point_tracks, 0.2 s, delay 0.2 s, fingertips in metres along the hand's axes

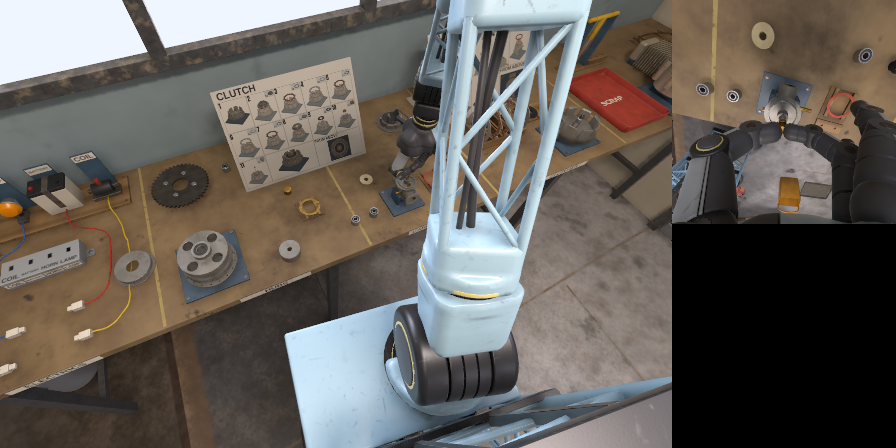R 206 -147 925, -1 52 85, 80 -51 32, 0, tips 0 -15 158, 30 95 176, 0 9 160, -30 95 176. Camera 835, 0 -53 -85
0: (418.2, 138.6, 0.822)
1: (406.0, 172.1, 0.921)
2: (411.3, 168.8, 0.928)
3 thumb: (0.000, -0.015, 0.158)
4 index: (0.030, 0.095, 0.176)
5 middle: (0.000, 0.009, 0.160)
6 ring: (-0.030, 0.095, 0.176)

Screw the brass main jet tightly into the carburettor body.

0: (418.5, 139.3, 0.823)
1: (405.6, 170.7, 0.926)
2: (412.9, 171.6, 0.924)
3 thumb: (0.000, -0.009, 0.155)
4 index: (0.030, 0.096, 0.176)
5 middle: (0.000, 0.002, 0.157)
6 ring: (-0.030, 0.096, 0.176)
